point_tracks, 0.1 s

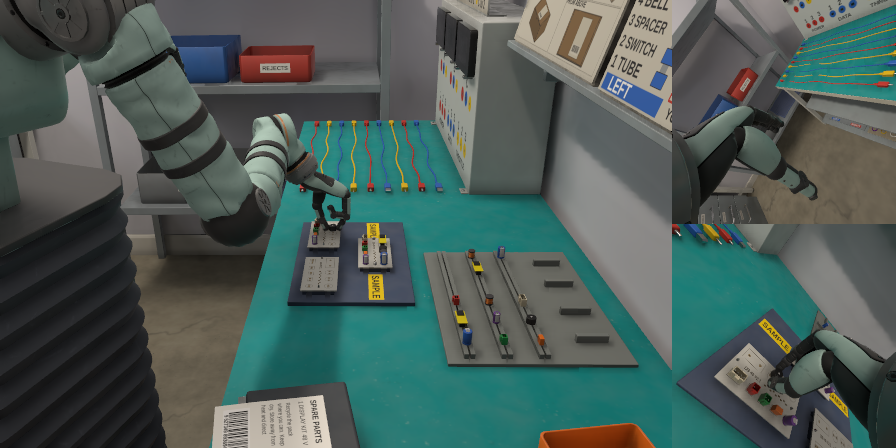R -5 2 1129, 3 91 42, 100 -1 -4, 5, tips 13 26 104, 13 50 105, 5 37 61. L -356 -301 1275, 1 91 42, -38 39 -84, 81, tips 13 10 103, 18 -89 104, 3 -89 105. Base. Camera 511, -2 -91 -42
0: (330.3, 163.7, 1.080)
1: (325.7, 224.2, 1.130)
2: (338.7, 224.1, 1.129)
3: (0.013, 0.026, 0.104)
4: (0.013, 0.050, 0.105)
5: (0.005, 0.037, 0.061)
10: (159.9, 22.3, 1.225)
11: (152.5, 86.1, 1.233)
12: (181.7, 77.0, 1.317)
13: (0.013, 0.010, 0.103)
14: (0.018, -0.089, 0.104)
15: (0.003, -0.089, 0.105)
base: (0.000, 0.000, 0.000)

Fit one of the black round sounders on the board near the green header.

0: (330.4, 164.6, 1.080)
1: (326.5, 225.0, 1.130)
2: (338.1, 224.9, 1.129)
3: (0.013, 0.028, 0.104)
4: (0.013, 0.049, 0.105)
5: (0.005, 0.037, 0.060)
